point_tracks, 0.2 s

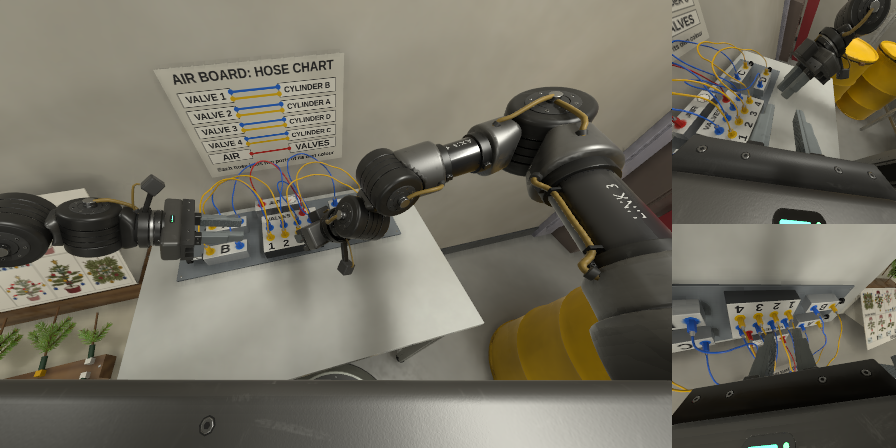R -75 27 571, -57 17 81, -72 38 -58, 25. L -205 11 482, 84 3 53, 34 74 -58, 28. Base. Head 0 53. Camera 649, 0 -61 -80
0: (331.8, 226.1, 0.474)
1: (311.3, 230.4, 0.584)
2: (296.8, 237.9, 0.558)
10: (162.4, 227.0, 0.418)
11: (236.1, 237.3, 0.468)
12: (233.9, 219.7, 0.495)
base: (0.000, 0.000, 0.000)
head: (0.002, 0.919)

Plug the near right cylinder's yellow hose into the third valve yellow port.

0: (342.9, 222.7, 0.466)
1: (324.2, 235.5, 0.581)
2: (295.7, 236.2, 0.531)
10: (161.6, 227.2, 0.418)
11: (235.4, 237.4, 0.468)
12: (233.2, 219.8, 0.495)
